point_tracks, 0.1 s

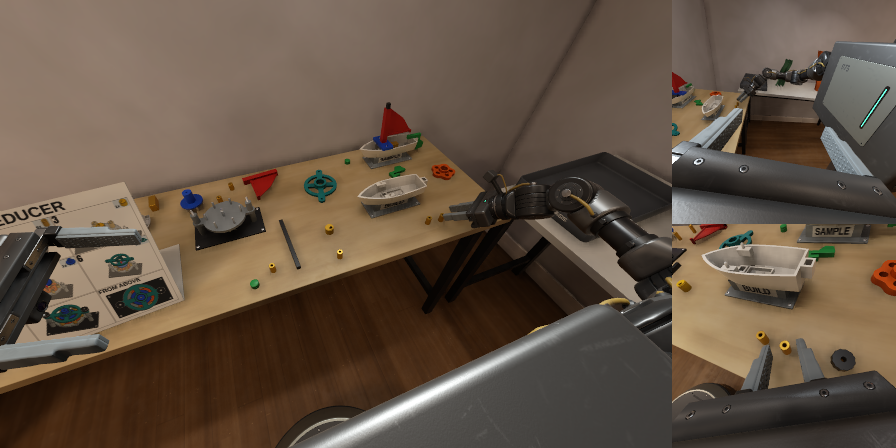R 342 -34 792, -59 8 80, 63 -58 52, 34. L -236 62 278, 97 -4 24, 18 77 -61, 110. Base. Camera 619, 0 -66 -75
0: (493.2, 206.5, 0.696)
1: (446.4, 216.9, 0.778)
2: (453.7, 206.7, 0.806)
10: (-41.5, 294.9, 0.249)
11: (84.6, 348.9, 0.238)
12: (127.3, 233.3, 0.318)
base: (0.000, 0.000, 0.000)

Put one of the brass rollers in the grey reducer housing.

0: (486.6, 209.2, 0.712)
1: (441.5, 219.1, 0.795)
2: (448.9, 209.0, 0.823)
10: (-41.7, 294.9, 0.249)
11: (84.4, 349.0, 0.238)
12: (127.1, 233.3, 0.317)
